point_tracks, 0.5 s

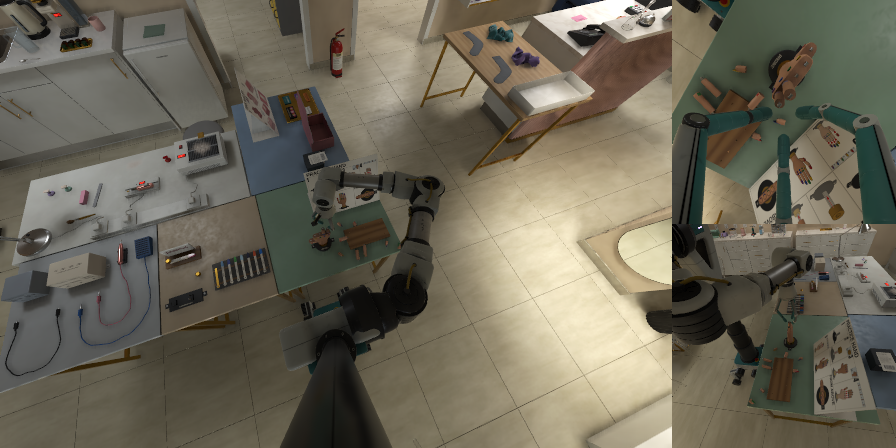R -44 -5 1078, 0 35 94, -46 -83 31, 32, tips 0 -22 200, 19 11 200, -20 11 200. Base. Camera 1240, 0 -40 -92
0: (325.0, 211.9, 0.966)
1: (328.3, 226.4, 1.070)
2: (323.5, 217.4, 1.086)
3: (0.000, -0.022, 0.200)
4: (0.019, 0.011, 0.200)
5: (-0.020, 0.011, 0.200)
base: (0.000, 0.000, 0.000)

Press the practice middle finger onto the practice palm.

0: (344.9, 213.3, 0.993)
1: (340.6, 226.0, 1.100)
2: (346.6, 217.7, 1.114)
